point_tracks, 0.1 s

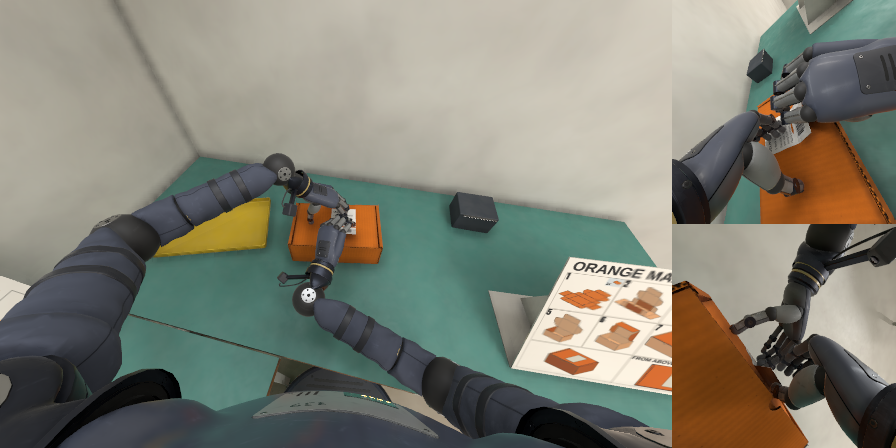R 18 15 640, 51 -26 82, -9 -96 -25, 20, tips 17 28 124, 21 63 126, 4 63 125, -12 63 121, -28 66 109. L -27 -14 677, -1 56 83, -99 10 -8, 79, tips 15 0 124, 21 -94 126, 4 -92 125, -13 -95 122, -28 -96 107. Base. Head 5 52. Camera 630, 0 -62 -78
0: (316.9, 242.0, 0.541)
1: (341.8, 234.8, 0.644)
2: (340.7, 221.5, 0.635)
3: (0.017, 0.028, 0.124)
4: (0.021, 0.063, 0.126)
5: (0.004, 0.063, 0.125)
6: (-0.012, 0.063, 0.121)
7: (-0.028, 0.066, 0.109)
10: (324.9, 191.4, 0.578)
11: (309.8, 220.1, 0.673)
12: (342.2, 216.8, 0.681)
13: (0.015, 0.000, 0.124)
14: (0.021, -0.094, 0.126)
15: (0.004, -0.092, 0.125)
16: (-0.013, -0.095, 0.122)
17: (-0.028, -0.096, 0.107)
base: (0.000, 0.000, 0.000)
head: (0.080, 0.902)

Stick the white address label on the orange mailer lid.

0: (316.8, 242.7, 0.536)
1: (341.7, 235.7, 0.639)
2: (340.7, 222.3, 0.630)
3: (0.012, 0.029, 0.124)
4: (0.021, 0.064, 0.126)
6: (-0.012, 0.065, 0.121)
7: (-0.028, 0.067, 0.109)
10: (326.1, 194.7, 0.588)
11: (308.6, 222.7, 0.680)
12: (342.4, 220.0, 0.691)
14: (0.021, -0.096, 0.125)
15: (0.004, -0.101, 0.126)
16: (-0.012, -0.095, 0.122)
